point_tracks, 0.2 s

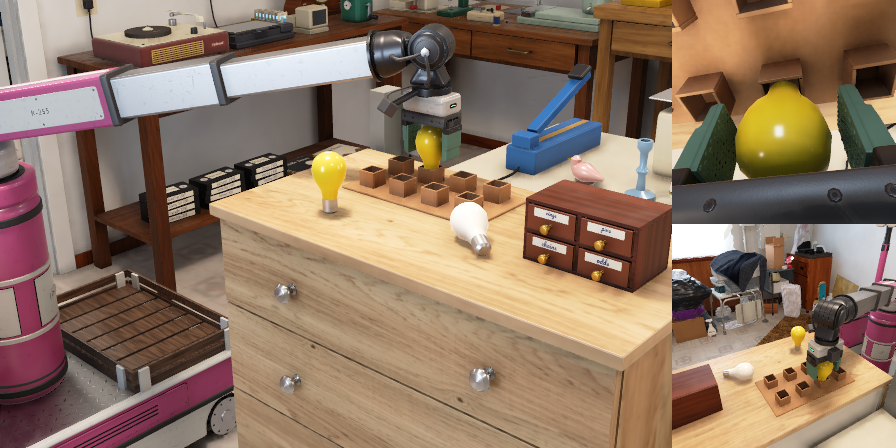R 173 -138 1649, 4 92 38, -72 -24 65, 76. Camera 574, -3 -92 -38
0: (430.6, 81.9, 1.604)
1: (451.6, 152.0, 1.618)
2: (410.1, 142.2, 1.680)

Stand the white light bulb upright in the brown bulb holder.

0: (430.5, 81.8, 1.604)
1: (451.6, 152.0, 1.618)
2: (410.0, 142.2, 1.681)
